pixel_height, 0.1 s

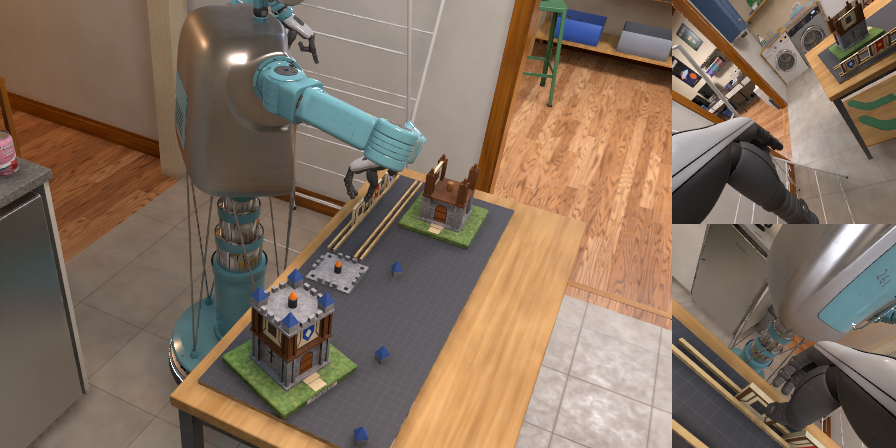R 138 965 1527, 0 100 0, -89 0 45, 21, tips 15 29 125, 24 65 126, 6 65 125. L -53 825 2112, 0 100 0, -100 0 7, 64, tips 15 8 124, 15 -100 126, 6 -43 74. Base. Camera 1059, 4 57 82, 100 -7 0

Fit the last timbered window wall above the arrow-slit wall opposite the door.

R359199080499500500500t500500500i500500500m500499500 L300057234500500500499t500499500i500498500m500500500
